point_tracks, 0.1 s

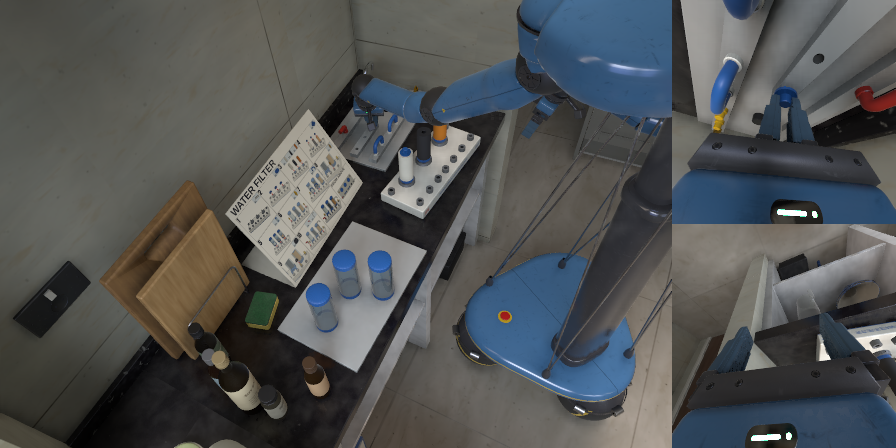R 607 -308 1557, -10 45 89, -61 68 -41, 94. L 124 -356 1742, 18 24 95, -98 -2 19, 15. Base. Camera 1988, -13 -60 -79
0: (553.1, 95.6, 1.450)
1: (542.4, 111.1, 1.581)
2: (525.5, 133.3, 1.534)
10: (367.1, 102.2, 1.627)
11: (366.3, 118.7, 1.745)
12: (376.4, 118.5, 1.739)
base: (0.000, 0.000, 0.000)

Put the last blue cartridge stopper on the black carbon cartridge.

0: (553.2, 95.6, 1.450)
1: (542.5, 111.0, 1.580)
2: (525.6, 133.2, 1.533)
10: (371.7, 101.0, 1.624)
11: (368.4, 118.8, 1.740)
12: (374.2, 117.5, 1.740)
